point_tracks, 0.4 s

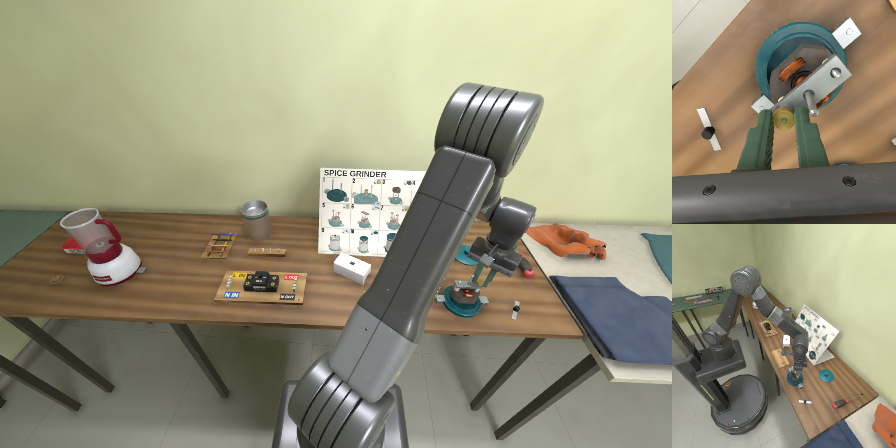R 407 156 792, 0 77 64, -77 -41 49, 18. Base. Camera 738, 0 -76 -64
0: (496.1, 248.4, 0.715)
1: (487.4, 282.3, 0.783)
2: (473.7, 275.4, 0.801)
base: (0.000, 0.000, 0.000)

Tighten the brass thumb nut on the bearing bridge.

0: (496.0, 248.1, 0.715)
1: (482.9, 283.0, 0.781)
2: (478.6, 274.3, 0.804)
